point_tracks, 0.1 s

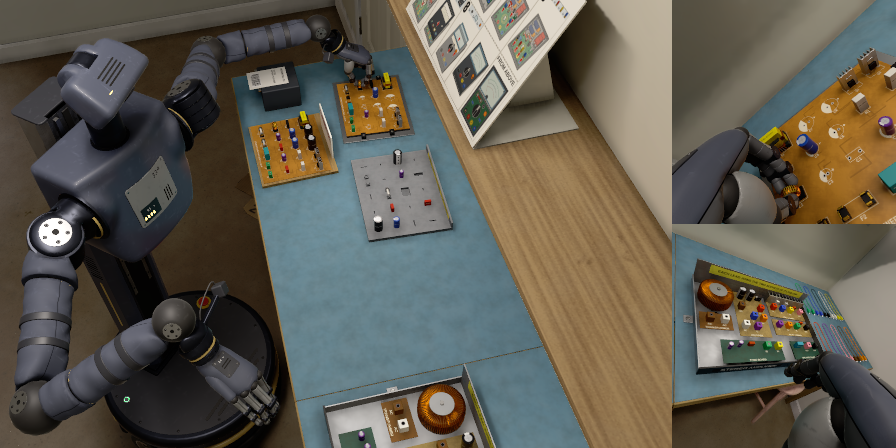R -164 312 1395, 6 64 77, 87 35 -35, 96, tips 15 -12 123, 21 106 124, 4 106 125, -13 107 122, -28 104 102. L 70 -418 2228, 8 63 77, -99 12 0, 4, tips 15 -36 124, 23 -56 125, 7 -55 125, -10 -43 55, -22 -42 51. Base. Camera 1486, -6 -64 -77
0: (235.9, 360.0, 1.303)
1: (220.6, 379.0, 1.416)
2: (272.6, 406.1, 1.375)
3: (0.015, -0.012, 0.123)
4: (0.021, 0.106, 0.124)
5: (0.004, 0.106, 0.125)
6: (-0.013, 0.107, 0.122)
7: (-0.028, 0.104, 0.102)
10: (356.5, 48.0, 2.135)
11: (354.8, 81.4, 2.228)
12: (362.9, 80.4, 2.228)
13: (0.015, -0.036, 0.124)
14: (0.023, -0.056, 0.125)
15: (0.007, -0.055, 0.125)
16: (-0.010, -0.043, 0.055)
17: (-0.022, -0.042, 0.051)
base: (0.000, 0.000, 0.000)

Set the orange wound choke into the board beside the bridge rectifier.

0: (237.2, 359.0, 1.304)
1: (221.6, 378.2, 1.417)
2: (273.6, 405.2, 1.376)
10: (357.0, 53.2, 2.150)
11: (355.4, 86.2, 2.243)
12: (362.1, 85.4, 2.243)
13: (0.019, -0.065, 0.111)
14: (0.021, -0.042, 0.119)
15: (0.005, -0.042, 0.117)
16: (-0.010, -0.044, 0.055)
